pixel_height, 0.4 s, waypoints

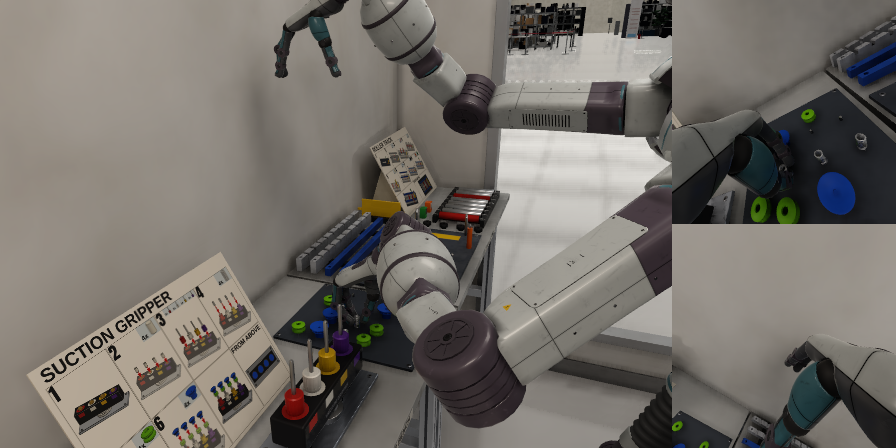R -70 88 1226, 0 100 0, -91 0 42, 119, tips 21 -14 152, 30 130 154, 6 130 155. L 26 638 1043, 0 100 0, 97 0 -26, 7, tips 21 -43 154, 34 -71 155, 9 -72 155. Base. Camera 670, -1 36 93, 100 4 0

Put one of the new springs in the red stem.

R306069582 L357315032500500500493t501493498i499505499m500504498 B500500500
